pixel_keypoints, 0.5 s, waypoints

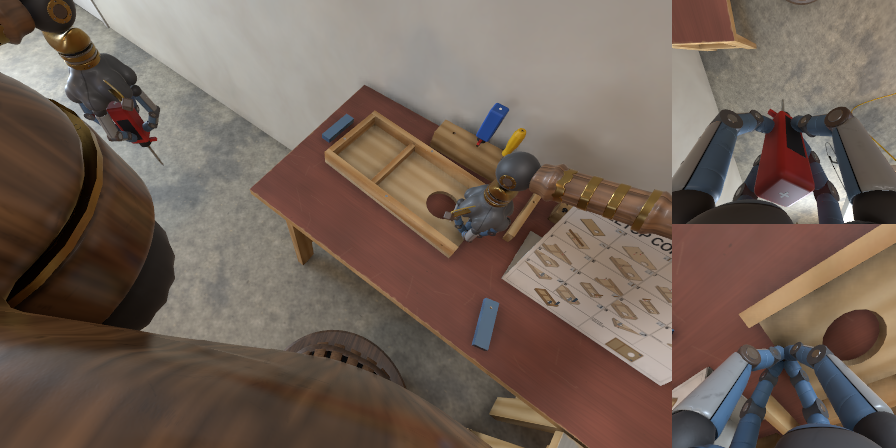R 377 18 919, 0 45 89, 48 -79 40, 2, tips 0 -10 179, 10 0 179, 0 11 178, -11 0 179. L -485 -231 771, -5 44 90, 6 90 -44, 35, tips 0 27 176, 27 -5 175, -6 -28 176, -27 5 176. Base. Camera 876, 0 -45 -90

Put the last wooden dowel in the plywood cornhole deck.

R646479508629513509630507505t500514491i479500486m500479486r521500486 L269293499297364503300345495t503477486i462506472m519524486r508503497 B500500500
